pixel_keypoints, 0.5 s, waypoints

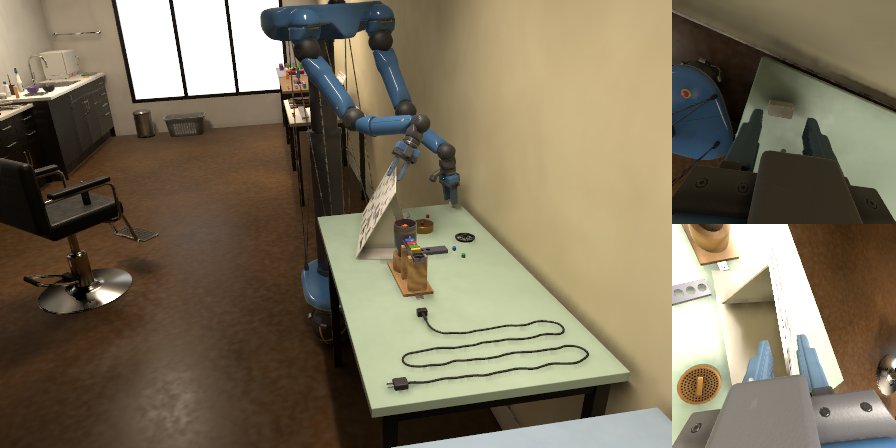R 226 -187 1970, -45 90 -2, -89 -45 -10, 30. L 515 -111 2305, 18 88 43, 33 36 -87, 48. Base. Camera 886, -5 -92 -40

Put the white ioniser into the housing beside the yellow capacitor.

R570389500562435500551426500 L611425500 B500500500
